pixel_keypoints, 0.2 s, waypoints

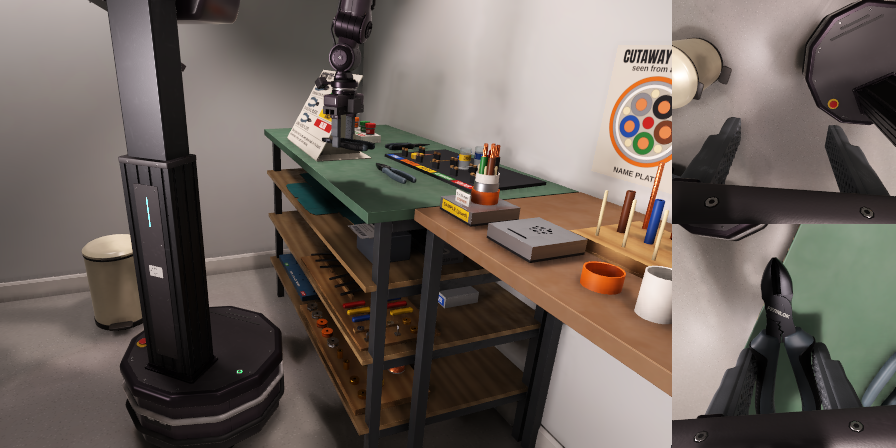R 18 -218 1222, -2 94 35, 64 -25 72, 43. L -600 -388 1593, -2 94 35, 61 29 -74, 66. Base. Camera 1187, 2 -94 -35

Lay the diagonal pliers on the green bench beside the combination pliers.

R505305503499377505509373503 L322276500330332500322328500 B500500500
